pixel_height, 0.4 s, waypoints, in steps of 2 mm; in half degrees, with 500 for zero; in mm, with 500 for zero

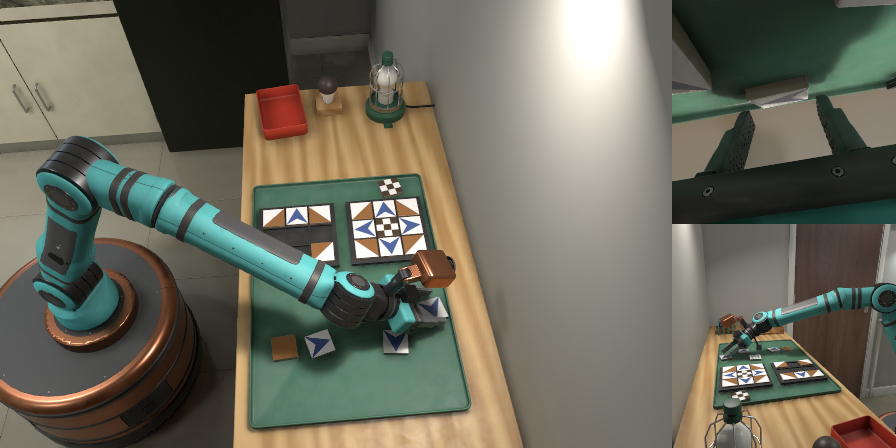R 166 1042 576, 78 58 25, -30 0 95, 62. Camera 1935, -3 80 61, 100 3 0

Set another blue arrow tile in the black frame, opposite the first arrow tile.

R431307442500499500500
